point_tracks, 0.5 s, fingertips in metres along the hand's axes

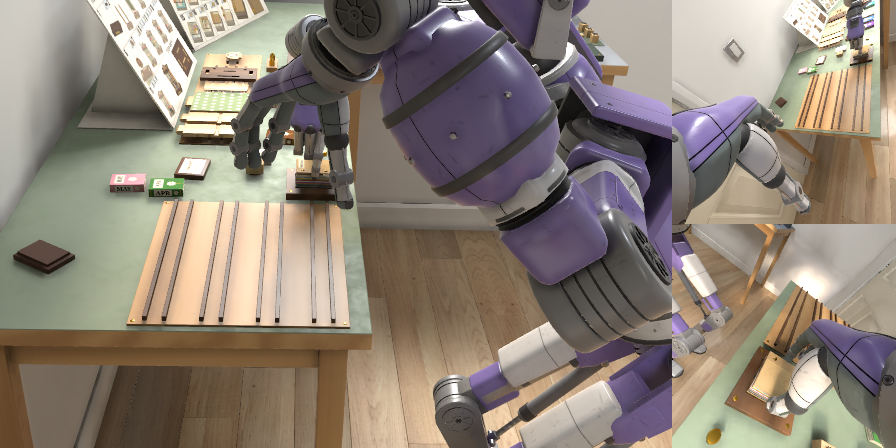R -37 -107 1473, -4 88 47, 3 48 -88, 35, tips 15 13 124, 15 83 125, 6 43 69, -10 41 62. L -33 -48 800, -4 87 50, 68 39 -62, 96, tips 15 12 123, 21 -106 124, 4 -106 125, -13 -107 122. Base. Camera 676, 4 -87 -49
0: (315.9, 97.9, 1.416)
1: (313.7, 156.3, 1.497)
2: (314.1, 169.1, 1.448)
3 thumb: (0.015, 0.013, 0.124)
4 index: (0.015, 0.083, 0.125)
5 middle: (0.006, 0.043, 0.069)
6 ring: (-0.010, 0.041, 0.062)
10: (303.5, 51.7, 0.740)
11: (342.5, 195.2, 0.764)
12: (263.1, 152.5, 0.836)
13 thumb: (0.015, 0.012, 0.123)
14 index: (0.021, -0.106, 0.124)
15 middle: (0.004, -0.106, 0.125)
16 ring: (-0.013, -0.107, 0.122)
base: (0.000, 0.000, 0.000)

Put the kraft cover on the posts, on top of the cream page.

0: (315.9, 97.8, 1.416)
1: (313.7, 154.0, 1.505)
2: (314.2, 171.4, 1.440)
3 thumb: (0.015, -0.003, 0.125)
4 index: (0.016, 0.099, 0.125)
5 middle: (0.006, 0.043, 0.072)
6 ring: (-0.010, 0.041, 0.064)
